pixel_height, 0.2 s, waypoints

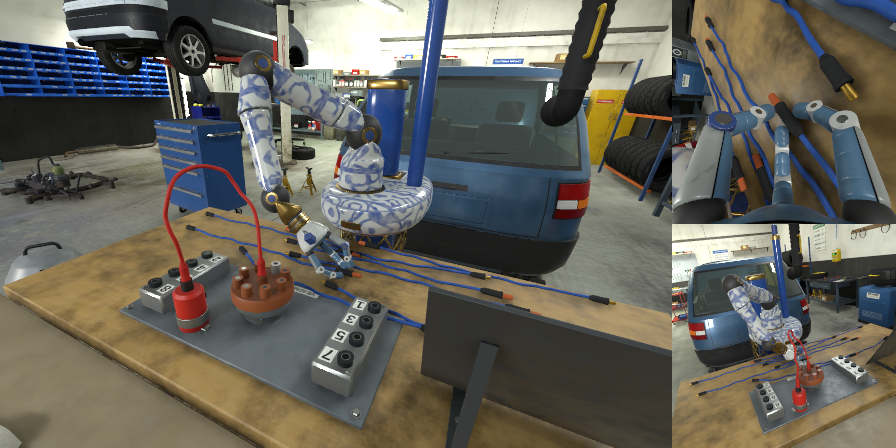R 32 413 674, 72 64 -26, -60 77 23, 24, tips 0 -20 146, 19 9 146, -17 7 145. Base. Camera 432, 1 39 92, 100 -3 0

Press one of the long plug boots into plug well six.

R342267020500500500506t500499500i500502500m496508502 B500500500
